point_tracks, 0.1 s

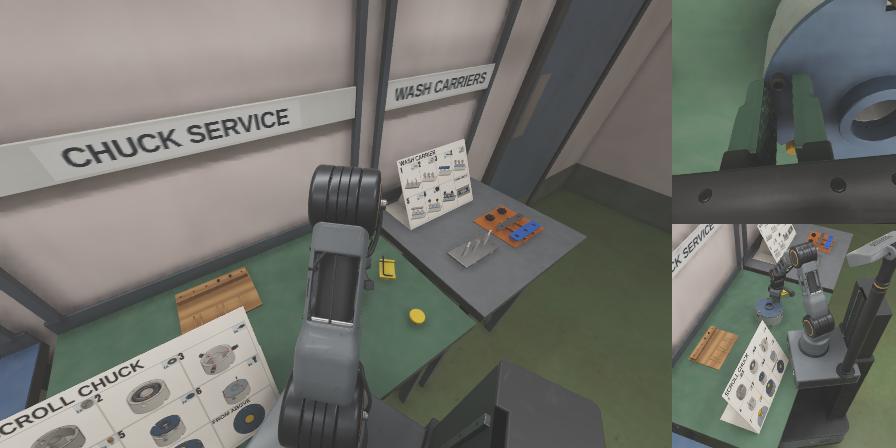R 52 173 827, 0 76 65, -86 34 -39, 15. Base. Head -59 41. Camera 765, 0 -76 -65
0: (353.1, 251.6, 0.749)
1: (356.0, 275.5, 0.834)
2: (346.8, 280.2, 0.820)
base: (0.000, 0.000, 0.000)
head: (-1.035, 0.713)

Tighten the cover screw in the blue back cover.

0: (353.3, 255.4, 0.738)
1: (356.3, 279.1, 0.823)
2: (347.0, 283.9, 0.809)
